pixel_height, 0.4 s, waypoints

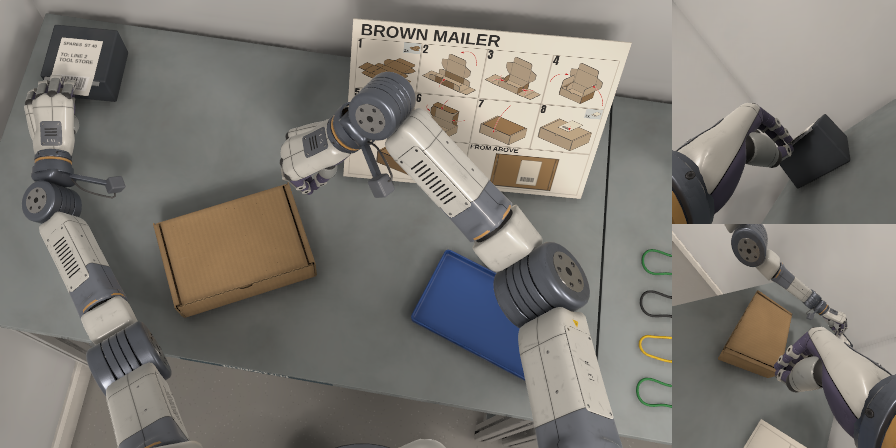R -51 1071 444, -1 100 1, -99 0 -17, 0, tips 14 41 124, 21 51 126, 4 50 125, -13 51 122, -27 53 109. L -483 1165 664, -13 51 85, -7 85 -52, 0, tips 15 -41 124, 21 -55 126, 4 -54 126, -13 -50 122, -27 -50 109. Camera 1245, -1 94 33, 100 1 0

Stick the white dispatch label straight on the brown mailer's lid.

R309183173t501503499i500497499m500499500r500501500l500500500 L060092117504500499501t502486495i500509496m500508496r501505498l500500500
